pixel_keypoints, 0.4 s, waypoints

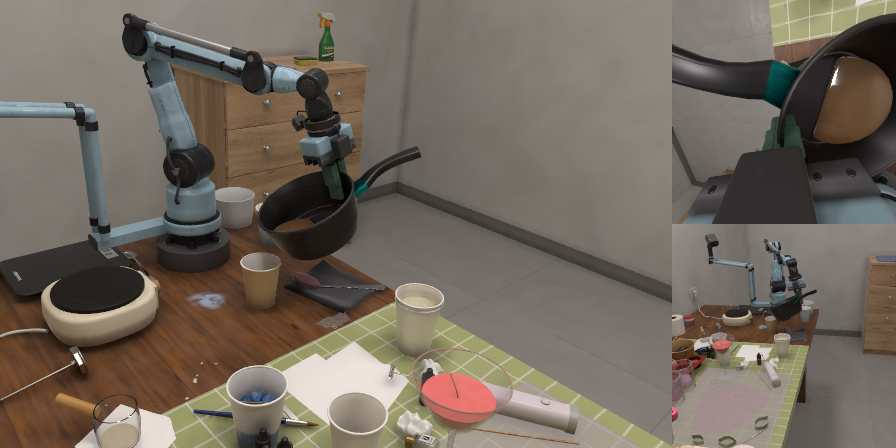R 7 -65 1107, 23 87 43, -67 46 -58, 7. Camera 578, 5 -92 -40

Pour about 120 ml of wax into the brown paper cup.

R486359498506441496499448501
